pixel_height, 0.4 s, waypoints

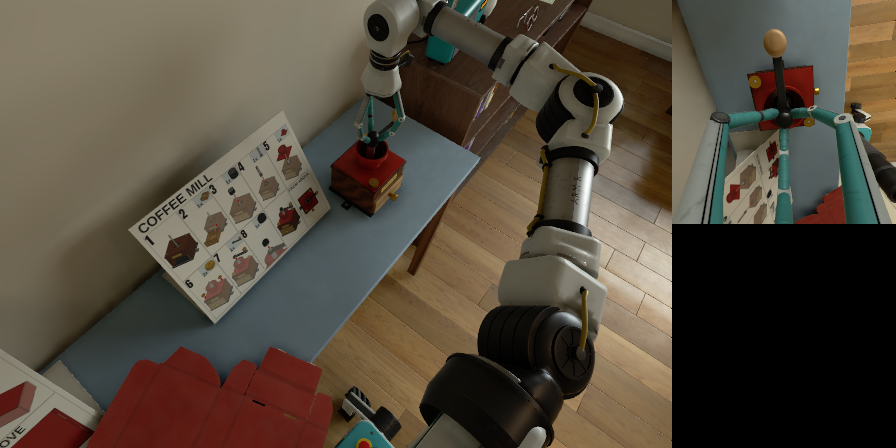R 111 712 696, 0 100 -1, 23 -1 -97, 20, tips 0 -16 198, 14 9 199, -16 9 199. Base. Camera 919, 2 85 53, 100 -3 0

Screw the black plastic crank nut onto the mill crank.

R373135206500579500485t499516495i474489489m527485487 B500500500
